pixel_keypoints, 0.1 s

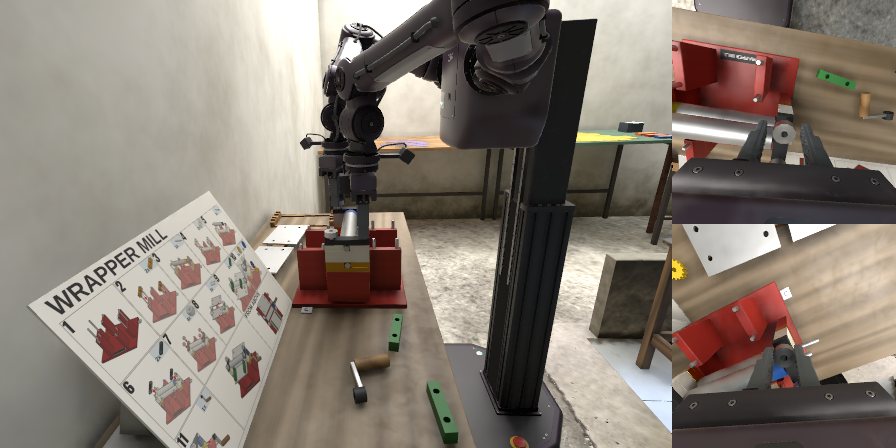R 5 -62 943, 4 94 34, 41 -32 85, 25. L 55 9 741, 4 94 34, -1 34 -94, 42. Base. Camera 440, -4 -94 -34

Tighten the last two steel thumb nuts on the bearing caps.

R499395501498466506503462496 L525418499525509518525501481 B500500500
